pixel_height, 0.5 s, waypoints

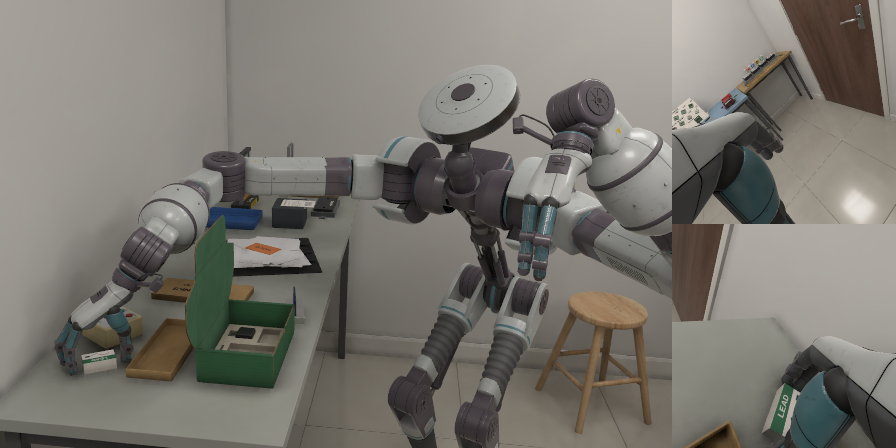R -481 744 1283, 0 100 0, -90 0 -44, 86, tips 21 5 153, 30 111 155, 6 111 154. L 341 386 1042, 0 100 -1, 44 1 90, 119, tips 22 14 152, 30 -130 154, 6 -130 154. Base. Camera 764, 1 32 95, 100 -3 0

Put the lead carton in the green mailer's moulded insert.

R098354032500500500492t501505500i500495500m500495500 L537251378 B500500500
